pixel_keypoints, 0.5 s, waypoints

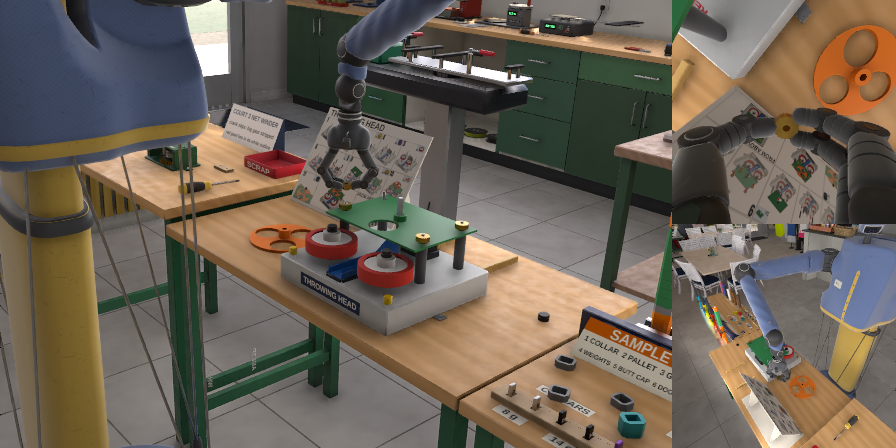R 30 -93 2034, -3 93 37, -99 -8 14, 16, tips 0 -20 157, 15 19 159, -15 18 159. Base. Camera 1548, 3 -93 -36

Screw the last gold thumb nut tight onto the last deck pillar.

R525367474527435477520436470t500511495i500490495m500490495 B500500500
